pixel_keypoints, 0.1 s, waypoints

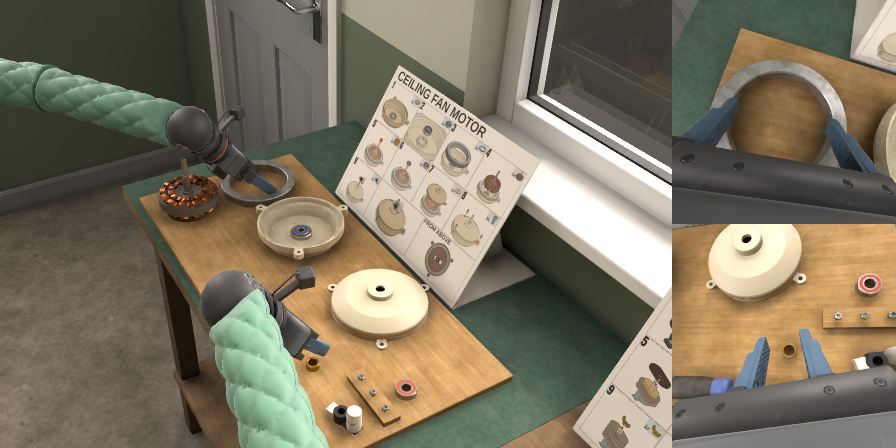R -38 182 1206, 49 36 79, 66 44 -61, 37. L -167 -100 1643, 55 40 73, 54 50 -68, 105. Base. Camera 936, 0 -80 -60

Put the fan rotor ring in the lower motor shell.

R433641500 L383384498435445495407403499 B500500500
